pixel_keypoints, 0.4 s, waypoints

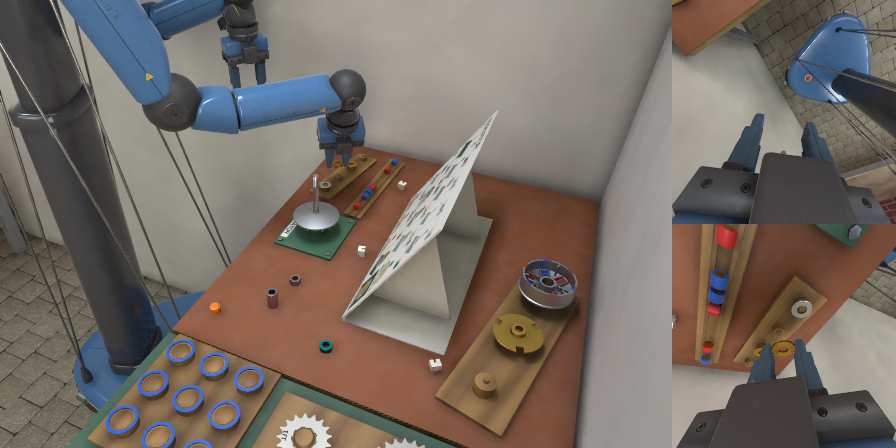R 3 -145 1206, -8 49 87, -99 10 -14, 27. L -203 -315 1251, 0 79 62, -90 28 -35, 49. Base. Camera 704, 1 -79 -62

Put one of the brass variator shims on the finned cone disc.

R486337341490397355480398359 L408222499 B500500500
